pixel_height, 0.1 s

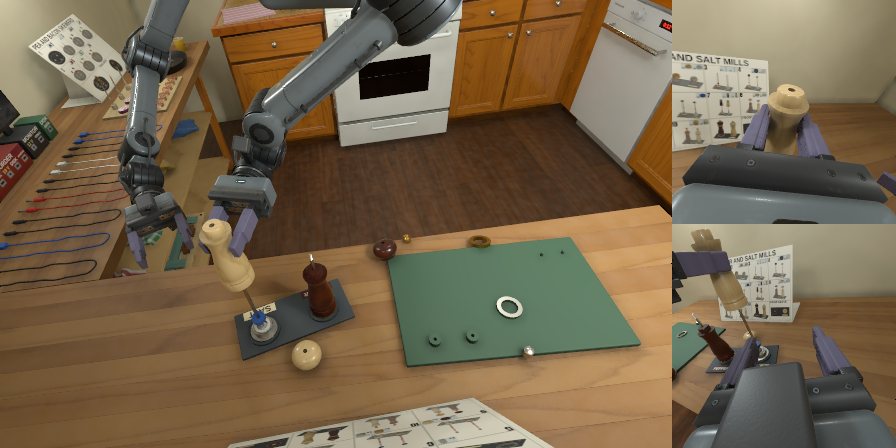R -383 499 451, 45 18 -87, -89 0 -46, 78. L -221 406 370, -22 15 -96, -97 1 22, 40. Base. Camera 686, -8 71 70, 99 11 0

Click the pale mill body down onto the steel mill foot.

R164249187500500500500 L222246275501500501461 B500500500
